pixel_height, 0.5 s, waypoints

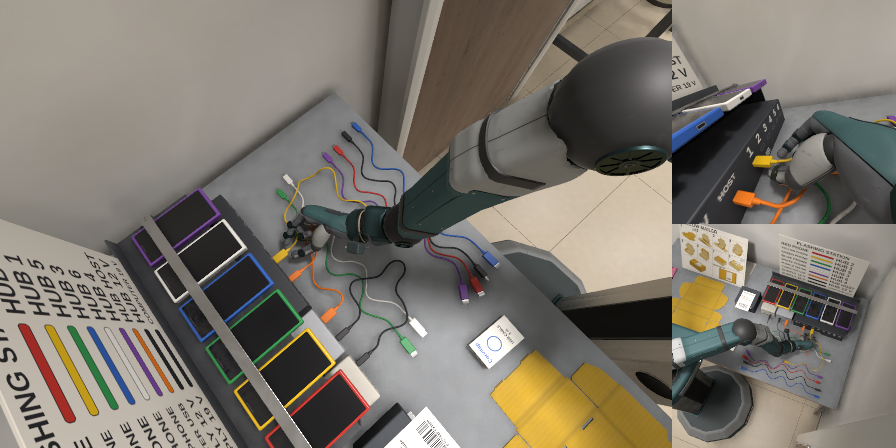R -122 682 176, -68 55 -48, -57 1 82, 7, tips 15 31 124, 15 62 125, 7 44 75. Base. Camera 719, -5 95 31, 100 5 0

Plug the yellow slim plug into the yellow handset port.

R304232072513497495493t500506500i501491500m500500500 B500500500
